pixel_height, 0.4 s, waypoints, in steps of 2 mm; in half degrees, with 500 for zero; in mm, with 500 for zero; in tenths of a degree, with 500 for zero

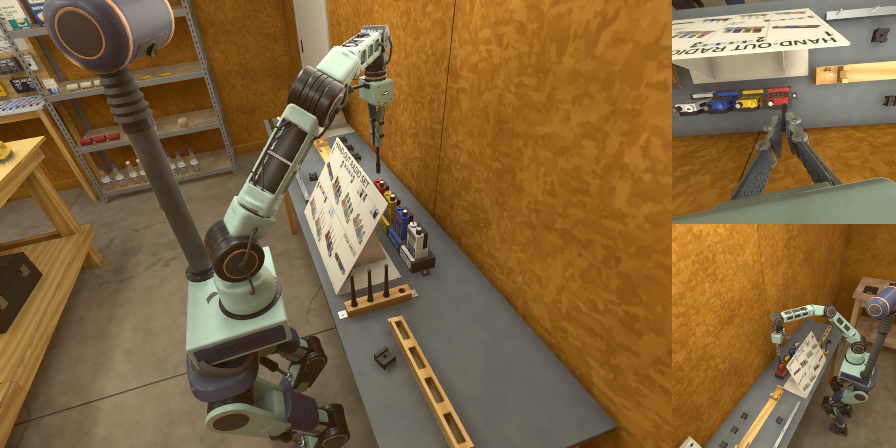R 87 468 1023, 1 100 0, -46 0 89, 8. Base. Camera 1590, -5 61 79, 100 9 0

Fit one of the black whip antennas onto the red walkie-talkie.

R376139560500501500492 B500500500
